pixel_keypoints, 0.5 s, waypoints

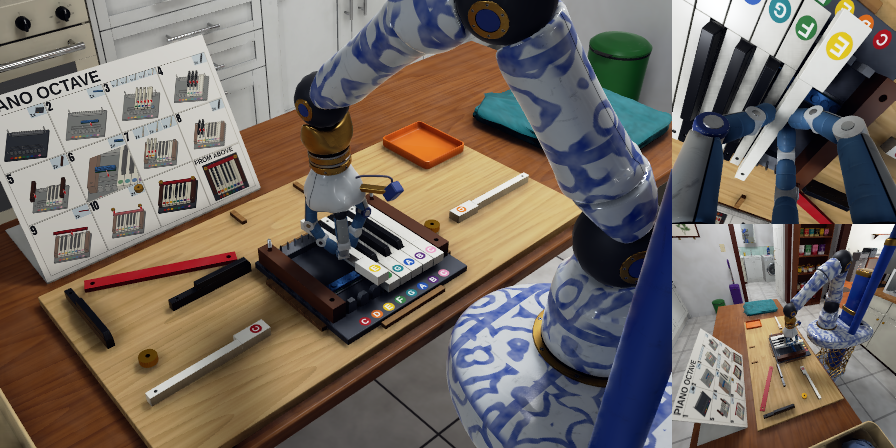R 9 34 1108, 11 79 60, -76 46 -46, 11, tips 0 -17 146, 9 8 144, -9 8 144. Base. Camera 765, -2 -81 -59

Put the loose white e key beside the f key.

R496440503509532501500541505t500507496i499496499m503496498 B500500500
